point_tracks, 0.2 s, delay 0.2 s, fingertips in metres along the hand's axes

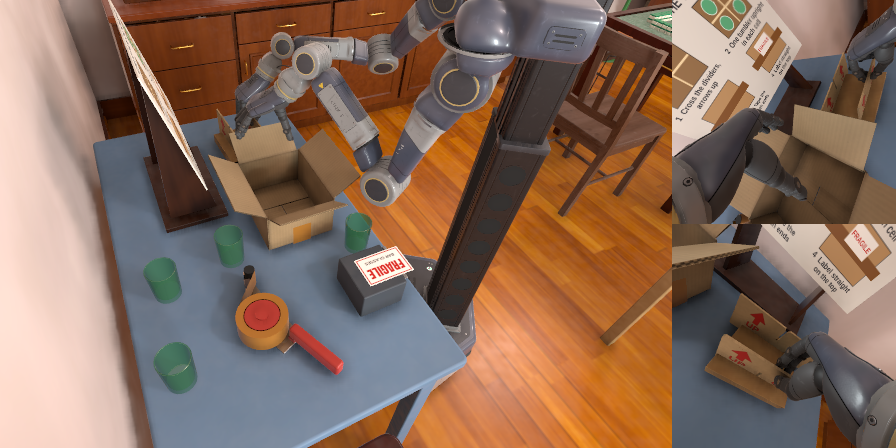R -258 -320 1314, -7 69 72, -86 32 -39, 0, tips 15 38 124, 24 52 125, 6 53 125, -10 40 60, -21 40 54. L -172 -225 1058, -6 69 72, 99 15 -6, 96, tips 15 12 123, 21 -106 124, 4 -106 125, -13 -107 122, -28 -104 102. Base. Camera 825, 7 -69 -72
0: (248.1, 82.9, 1.227)
1: (254.1, 118.3, 1.318)
2: (248.0, 119.8, 1.310)
3 thumb: (0.015, 0.038, 0.124)
4 index: (0.024, 0.052, 0.125)
5 middle: (0.006, 0.053, 0.125)
6 ring: (-0.010, 0.040, 0.060)
7 little: (-0.021, 0.040, 0.054)
10: (262.6, 87.4, 0.972)
11: (288.3, 135.3, 1.055)
12: (242.6, 128.8, 1.062)
13 thumb: (0.015, 0.012, 0.123)
14 index: (0.021, -0.106, 0.124)
15 middle: (0.004, -0.106, 0.125)
16 ring: (-0.013, -0.107, 0.122)
17 little: (-0.028, -0.104, 0.102)
base: (0.000, 0.000, 0.000)

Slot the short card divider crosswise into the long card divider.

0: (244.0, 62.6, 1.201)
1: (250.4, 100.2, 1.292)
2: (244.1, 101.6, 1.284)
3 thumb: (0.017, 0.051, 0.119)
4 index: (0.022, 0.046, 0.123)
5 middle: (0.006, 0.048, 0.122)
6 ring: (-0.010, 0.041, 0.056)
7 little: (-0.021, 0.041, 0.052)
10: (262.7, 87.4, 0.972)
11: (288.4, 135.3, 1.055)
12: (242.6, 128.7, 1.062)
